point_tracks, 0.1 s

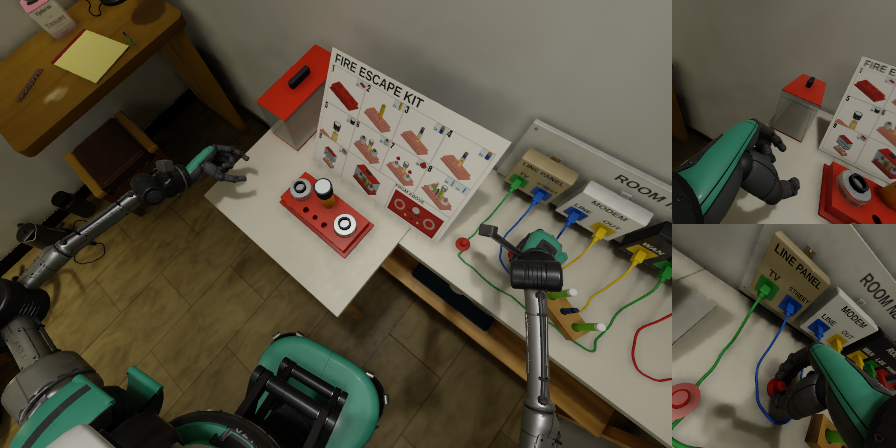R 423 69 694, 14 33 93, 75 -66 12, 16, tips 15 31 124, 24 63 125, 6 62 125, -10 40 66, -21 39 60. L -244 -148 787, 86 17 48, -2 95 -31, 28, tips 15 -17 124, 15 -76 125, 6 -43 74, -10 -40 66, -21 -39 59. Base. Camera 754, -13 -33 -94
0: (545.0, 238.6, 0.582)
1: (512.8, 258.4, 0.692)
2: (523.4, 247.8, 0.696)
3: (0.015, 0.031, 0.124)
4: (0.024, 0.063, 0.125)
5: (0.006, 0.062, 0.125)
6: (-0.010, 0.040, 0.066)
7: (-0.021, 0.039, 0.060)
10: (191.9, 153.7, 0.730)
11: (240.8, 174.8, 0.780)
12: (242.8, 158.6, 0.795)
13: (0.015, -0.017, 0.124)
14: (0.015, -0.076, 0.125)
15: (0.006, -0.043, 0.074)
16: (-0.010, -0.040, 0.066)
17: (-0.021, -0.039, 0.059)
base: (0.000, 0.000, 0.000)

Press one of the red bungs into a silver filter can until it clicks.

0: (545.1, 238.6, 0.581)
1: (514.2, 257.1, 0.692)
2: (522.3, 249.1, 0.695)
3: (0.015, 0.036, 0.124)
4: (0.024, 0.058, 0.125)
5: (0.006, 0.057, 0.125)
6: (-0.010, 0.040, 0.067)
7: (-0.021, 0.039, 0.059)
10: (192.0, 153.7, 0.730)
11: (240.8, 174.8, 0.780)
12: (242.8, 158.6, 0.795)
13: (0.015, -0.018, 0.124)
14: (0.015, -0.077, 0.125)
15: (0.006, -0.044, 0.075)
16: (-0.010, -0.039, 0.066)
